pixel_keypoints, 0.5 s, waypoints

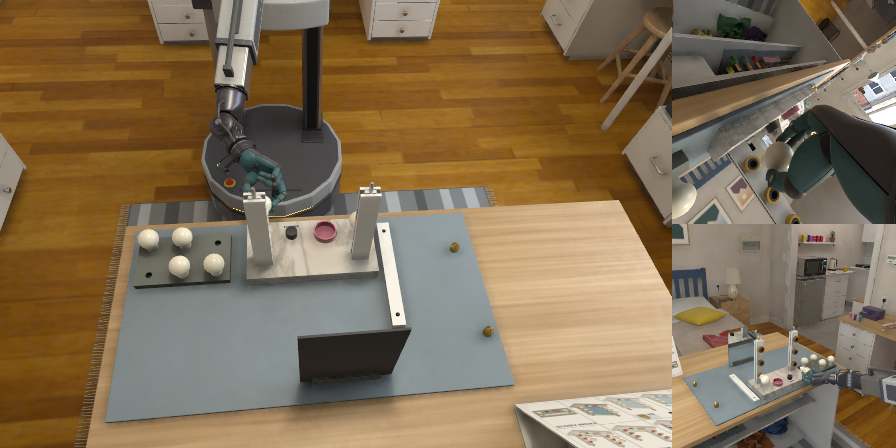R -171 -50 1091, 3 79 -62, 93 20 31, 36, tips 15 19 122, 24 70 123, 6 70 123, -8 29 64, -17 31 57. Base. Camera 973, 5 -56 -83

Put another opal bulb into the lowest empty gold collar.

R430421493419473494437479490t502523494i498488498m500490497r500500499l501500501 B500500500
